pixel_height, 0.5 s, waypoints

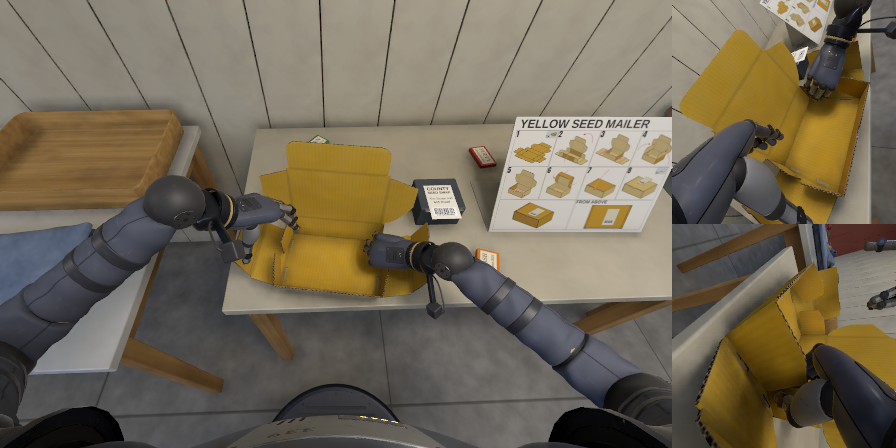R 110 651 366, 0 80 60, -100 -3 3, 0, tips 14 44 121, 20 55 126, 2 54 125, -12 53 121, -28 52 110. L -130 506 313, 0 100 0, -74 0 -68, 96, tips 15 12 123, 21 -106 124, 4 -106 125, -13 -107 121, -28 -103 103. Base. Head 0 55. Camera 686, 0 82 58, 100 0 0

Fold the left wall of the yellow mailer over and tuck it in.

R379254029497501500501t506535477i499476488m502489495r501498499l501497500 L281252152485475510500t500500500i500500500m500500500r500501500l500499499 B500500500
